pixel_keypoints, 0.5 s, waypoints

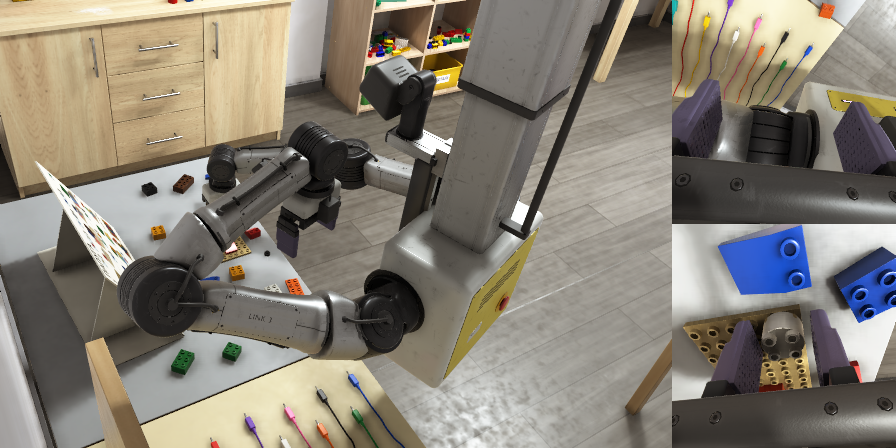R -307 -23 1773, -11 76 64, 84 -27 47, 42. L -51 16 1147, -12 76 64, 62 -44 65, 94. Base. Camera 1182, 11 -76 -64

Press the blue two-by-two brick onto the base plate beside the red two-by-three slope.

R388420493375478494400470494 L476430499491491499449535500 B500501500
